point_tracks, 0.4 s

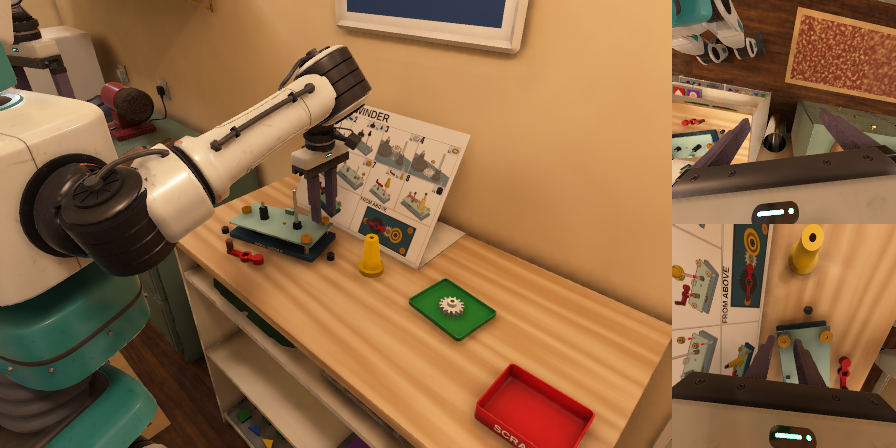R -28 -26 1029, 3 84 55, -69 41 -59, 36. L -619 -230 982, 3 84 54, -89 -22 40, 128. Base. Camera 1454, -3 -84 -54
0: (320.4, 164.5, 0.963)
1: (331.3, 207.0, 1.045)
2: (314.2, 216.6, 1.012)
10: (32.6, 62.5, 0.917)
11: (33.8, 114.5, 1.012)
12: (76.6, 123.2, 0.953)
base: (0.000, 0.000, 0.000)

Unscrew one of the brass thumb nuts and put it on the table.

0: (321.0, 171.5, 0.972)
1: (326.5, 216.1, 1.044)
2: (320.4, 219.6, 1.032)
